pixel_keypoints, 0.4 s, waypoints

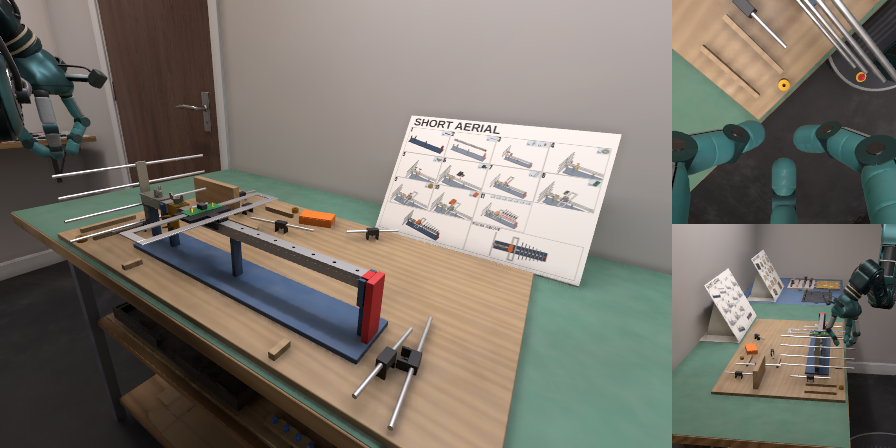R -497 -132 581, -4 93 37, -32 34 -88, 23, tips 0 -25 151, 15 9 151, -15 9 151. Base. Camera 315, 5 -92 -38

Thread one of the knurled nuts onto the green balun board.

R225406594254491589227504587t500502501i505503502m496502501 B500500500
